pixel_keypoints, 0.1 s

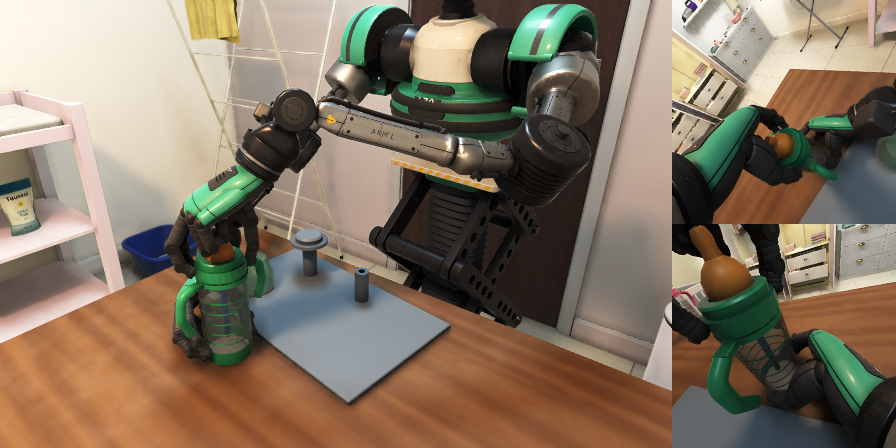R -158 166 686, 53 80 -27, -74 28 -61, 59, tips 15 9 124, 24 82 126, 6 83 125, -10 43 56, -22 42 51. L -154 47 631, -1 90 44, 95 -13 28, 63, tips 16 -7 125, 24 -85 125, 5 -85 125, -10 -43 56, -22 -41 51. Base. Camera 461, -1 -91 -42

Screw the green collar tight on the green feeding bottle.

R353567500409656495370684508t499516499i499493500m500493500r500500500l501500501 L372416493416537496349553493t500501500i500498500m500498500r500500500l500500500 B500500500
